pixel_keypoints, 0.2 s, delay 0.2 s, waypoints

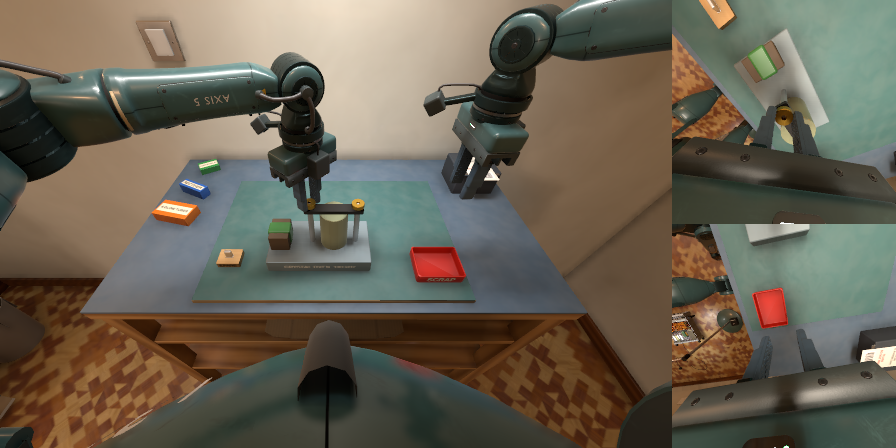R 222 -70 447, 0 69 72, -6 -72 69, 35. L -53 -46 494, 0 69 72, 68 -53 50, 23. Base. Head -1 46. Camera 492, 0 -69 -72

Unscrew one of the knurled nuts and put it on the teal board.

R656338498632454499619426499 L466381504472459495473469511 B500500500
